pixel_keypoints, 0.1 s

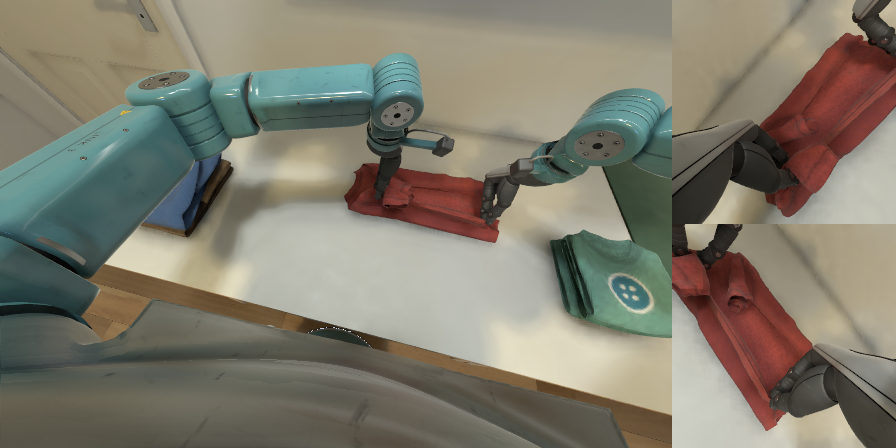R 320 -17 471, -1 82 57, 2 -57 82, 0, tips 15 39 125, 21 46 124, 7 48 126. L 96 -72 494, -14 78 60, -29 55 -78, 0, tips 15 -38 125, 21 -52 126, 7 -51 125. Base. Head 12 62. Camera 452, 0 -47 -88

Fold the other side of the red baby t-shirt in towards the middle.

R674402522651489513646482514t505536482i496479488m498488494 L557368526542452517543447517t504463481i498523488m498513493 B500500500
